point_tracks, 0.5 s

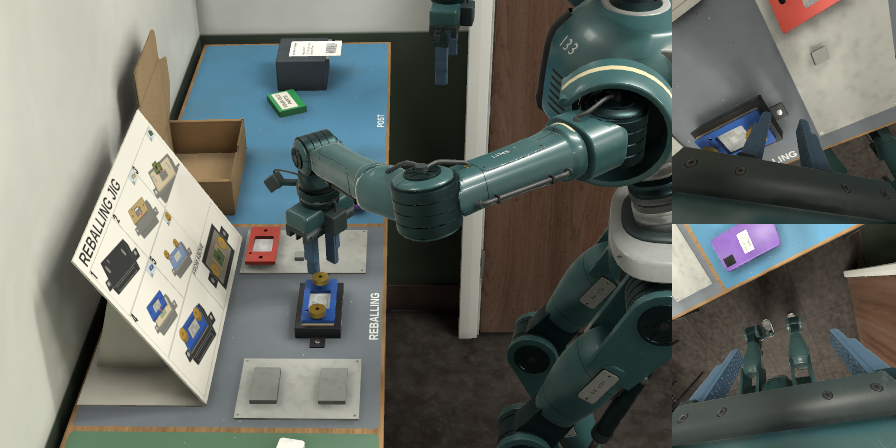R 195 -285 1857, 4 82 57, 23 -56 80, 110. L -21 62 1728, 4 82 57, 68 -44 58, 34. Base. Camera 1929, -4 -82 -57
0: (446.9, -2.7, 1.789)
1: (440.0, 78.0, 1.805)
2: (450.7, 45.9, 1.909)
10: (318.3, 199.5, 1.659)
11: (333.2, 253.1, 1.743)
12: (310.6, 268.0, 1.712)
base: (0.000, 0.000, 0.000)

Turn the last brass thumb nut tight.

0: (447.1, -2.7, 1.789)
1: (440.2, 78.1, 1.805)
2: (450.9, 45.9, 1.908)
10: (337.3, 207.9, 1.638)
11: (351.6, 261.7, 1.721)
12: (329.4, 277.0, 1.690)
